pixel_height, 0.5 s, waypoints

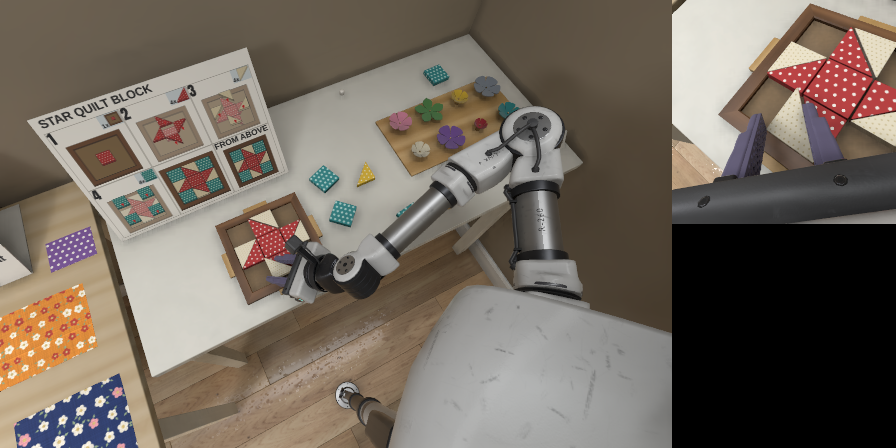R -103 764 220, -70 67 23, 31 -1 95, 36. Base. Camera 814, 3 92 39, 100 -3 0

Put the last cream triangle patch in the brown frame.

R278269036500501500494 B500500500
